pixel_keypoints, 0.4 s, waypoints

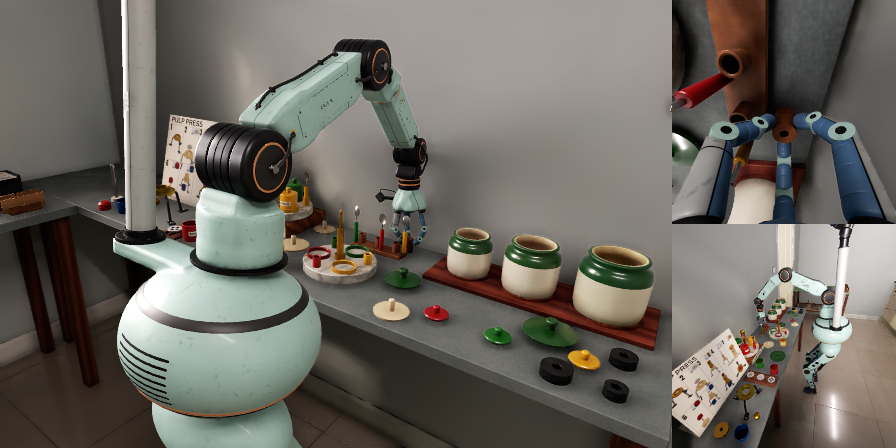R 206 44 1362, 3 95 30, 87 -17 45, 24, tips 0 -19 147, 18 10 147, -18 11 147. Base. Camera 1322, 2 -93 -36

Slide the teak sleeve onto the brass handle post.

R572435489568498492575496486t500513494i484491491m516491491 B500500500
